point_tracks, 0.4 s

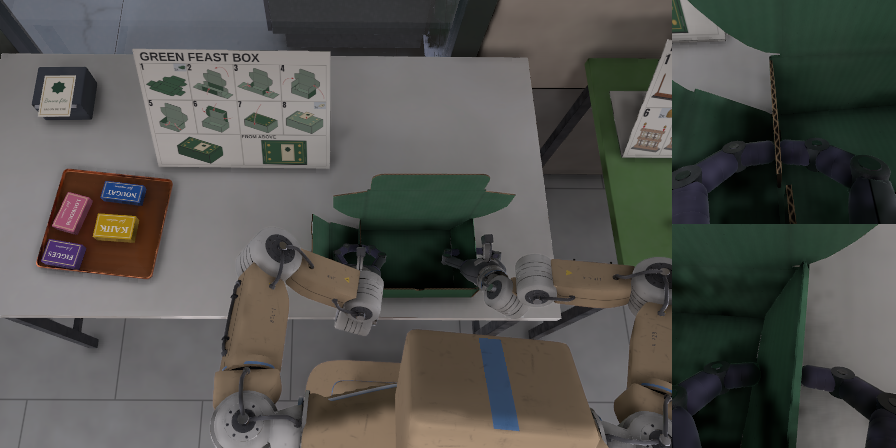R 295 58 1325, -14 -35 93, 99 -5 13, 28, tips 0 -25 128, 0 19 129. L 60 49 1328, 10 -56 82, 99 7 -8, 0, tips 0 2 128, 0 -13 128. Base. Camera 1297, 1 -34 -94
0: (483.8, 270.8, 1.214)
1: (454.0, 249.1, 1.322)
2: (474.2, 248.0, 1.328)
3: (0.000, -0.025, 0.128)
4: (0.000, 0.019, 0.129)
10: (357.5, 277.8, 1.229)
11: (365.5, 244.8, 1.327)
12: (356.7, 244.2, 1.329)
13: (0.000, 0.002, 0.128)
14: (0.000, -0.013, 0.128)
base: (0.000, 0.000, 0.000)

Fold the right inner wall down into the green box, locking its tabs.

0: (482.1, 271.7, 1.221)
1: (461.2, 248.4, 1.332)
2: (472.2, 248.1, 1.333)
3: (0.000, -0.017, 0.126)
4: (0.000, 0.009, 0.126)
10: (357.4, 280.0, 1.235)
11: (365.6, 247.1, 1.333)
12: (356.8, 246.5, 1.335)
13: (0.000, -0.012, 0.118)
14: (0.000, 0.011, 0.113)
